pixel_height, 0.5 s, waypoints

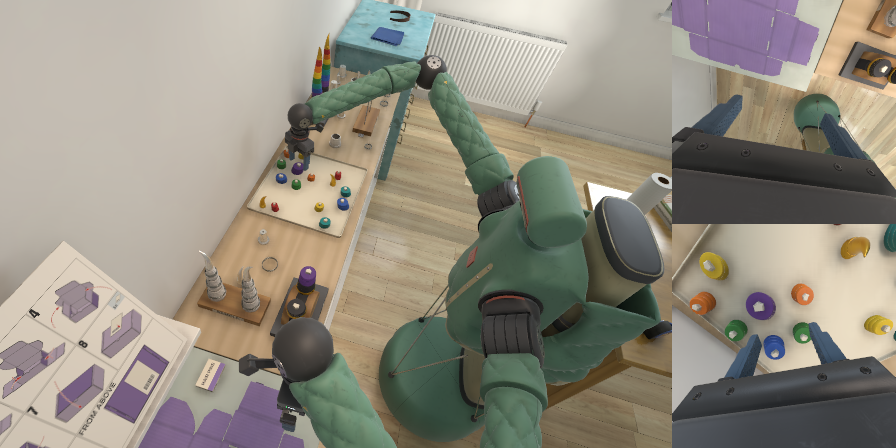R -43 1011 1131, 0 100 0, 73 -1 -68, 67. L 7 753 213, 0 100 0, 23 0 97, 110. Base. Camera 1102, 8 77 63, 100 -10 0

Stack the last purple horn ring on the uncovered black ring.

R297159064501512500500 L298390349
